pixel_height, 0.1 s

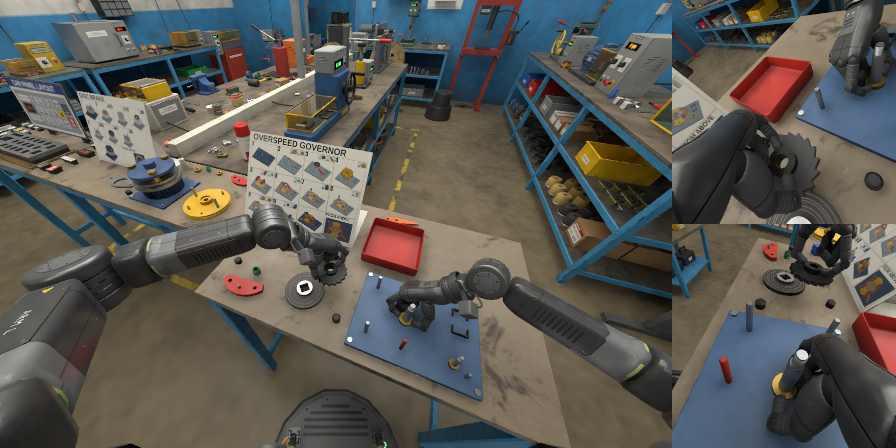R 169 568 222, -21 92 -34, -81 3 59, 16, tips 17 25 107, 18 66 107, 6 45 65, -10 42 57, -21 41 52. L -13 509 330, 12 98 -17, -80 0 -59, 19, tips 17 -23 107, 17 -69 108, 7 -45 63, -10 -42 56, -22 -42 51. Base. Head 0 45. Camera 576, 0 71 71, 100 0 0

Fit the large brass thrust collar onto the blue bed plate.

R403321007500500500485t501503499i501495498m500500500r500500501l500500500 L330270069500500500485t501486494i503516492m500500500r500500501l500500500 B500500500
